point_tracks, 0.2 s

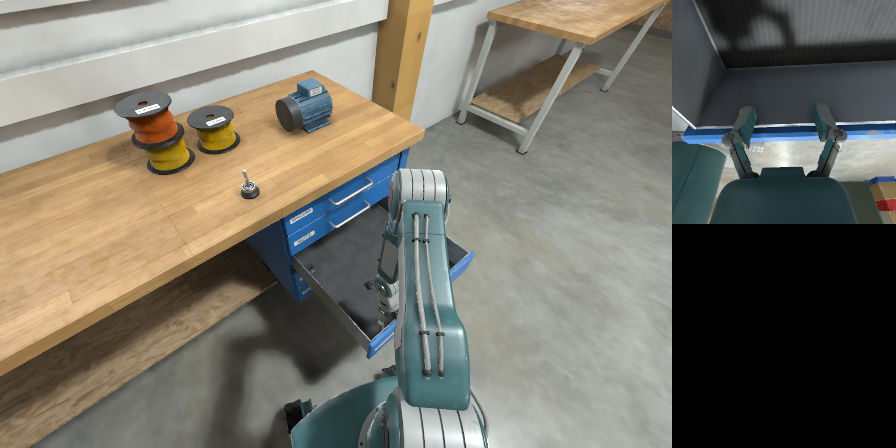R 170 312 970, 11 75 65, 77 -48 43, 56. Base. Camera 1028, 0 -66 -75
0: (388.5, 298.1, 0.892)
1: (379.8, 327.6, 0.953)
2: (396.1, 313.1, 0.986)
base: (0.000, 0.000, 0.000)

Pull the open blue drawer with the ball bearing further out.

0: (384.8, 292.8, 0.895)
1: (376.4, 322.7, 0.956)
2: (392.9, 308.4, 0.988)
